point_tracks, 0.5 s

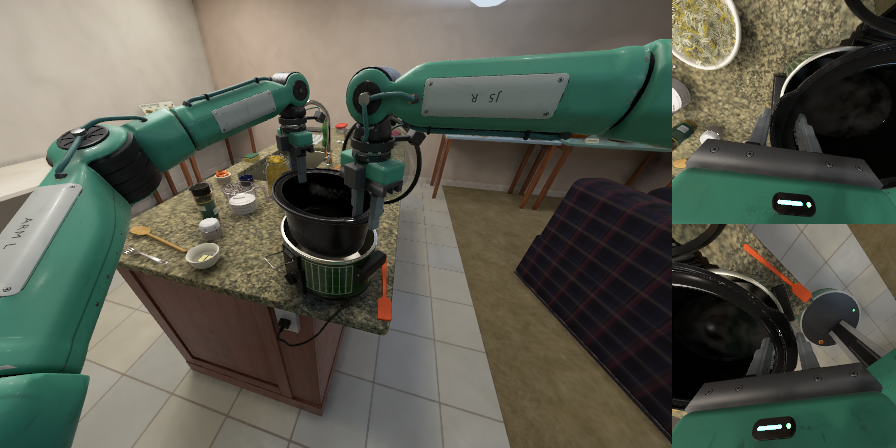R 58 -12 442, 0 82 57, 60 46 -66, 36. L -106 -136 637, 1 84 54, 58 44 -69, 36. Base. Camera 489, 0 -83 -56
0: (370.0, 156.0, 0.374)
1: (355.1, 210.7, 0.461)
2: (374.4, 223.2, 0.424)
10: (292.9, 129.5, 0.572)
11: (302.3, 177.7, 0.617)
12: (293.0, 172.0, 0.656)
base: (0.000, 0.000, 0.000)

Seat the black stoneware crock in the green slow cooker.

0: (367.2, 194.5, 0.415)
1: (355.3, 239.7, 0.497)
2: (370.1, 250.9, 0.466)
10: (296.7, 158.7, 0.609)
11: (302.0, 199.6, 0.669)
12: (298.7, 197.1, 0.683)
